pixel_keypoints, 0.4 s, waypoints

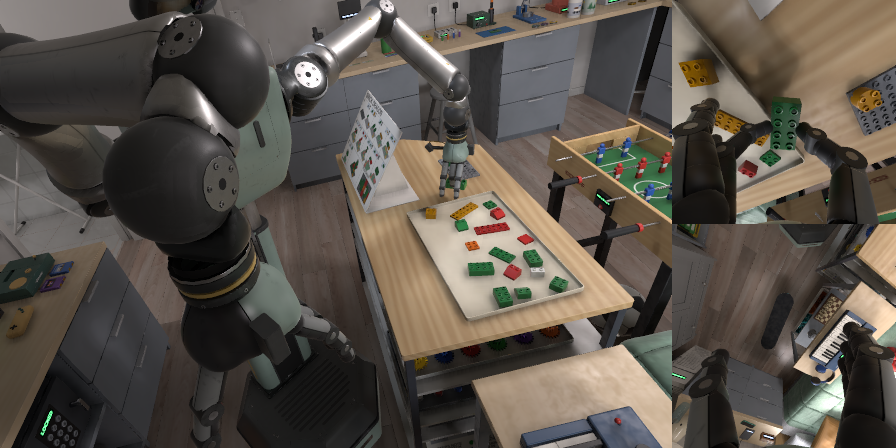R -59 156 391, 17 78 60, 71 -52 47, 126, tips 0 -75 145, 23 74 147, 0 74 147, -23 74 147. L 391 -142 1335, 17 78 60, 47 -60 65, 25, tips 0 23 144, 23 -79 145, 0 -20 145, -23 -82 143. Base. Camera 1631, -17 -78 -60

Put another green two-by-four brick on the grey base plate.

R398616501373829501493667501 L622359562621403557623410562t500477491i500500500m500533484r500501501 B500500500
